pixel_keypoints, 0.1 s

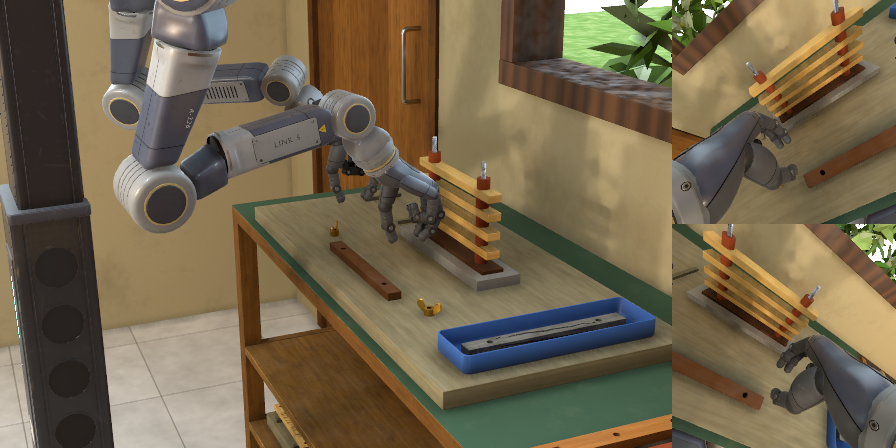R 112 14 1618, -2 92 39, 94 -12 33, 32, tips 15 23 124, 24 70 125, 7 70 125, -10 41 66, -21 39 60. L 31 -54 1823, 4 97 25, -94 12 -33, 32, tips 15 -23 124, 24 -71 126, 6 -70 125, -10 -40 66, -22 -39 60. Base. Camera 675, -2 -95 -32

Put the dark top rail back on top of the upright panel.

R559433502540543501573537502t500500500r500500500l500500500 L502380501489482501519476502t500500500i500500500l500500500 B500500500
